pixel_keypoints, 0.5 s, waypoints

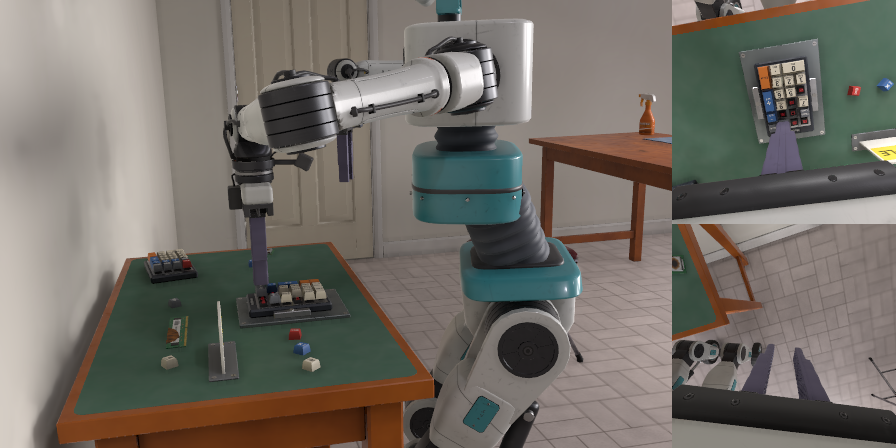R 26 -121 1743, 4 97 22, 24 -22 94, 33. L -128 90 1171, 4 97 22, 18 21 -96, 0. Base. Camera 1181, -4 -97 -22

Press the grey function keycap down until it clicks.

L420482502425588499424582504 B500500500
